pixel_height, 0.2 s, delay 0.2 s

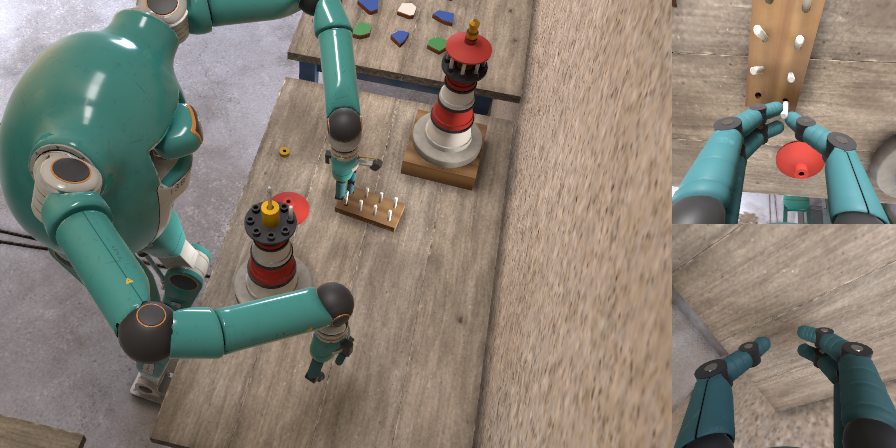R 45 1371 641, 0 100 0, 57 0 82, 30, tips 0 -24 145, 12 23 146, -12 23 147. L 83 1435 1109, 5 100 4, -23 5 -97, 1, tips 0 10 146, 12 -9 147, -12 -7 146. Base. Camera 1504, 4 82 58, 100 -4 0

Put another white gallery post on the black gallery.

R327364133500500500499t500500500i500500500m500500500 L341177132501512500499t500497499i500503499m500500501 B500500500
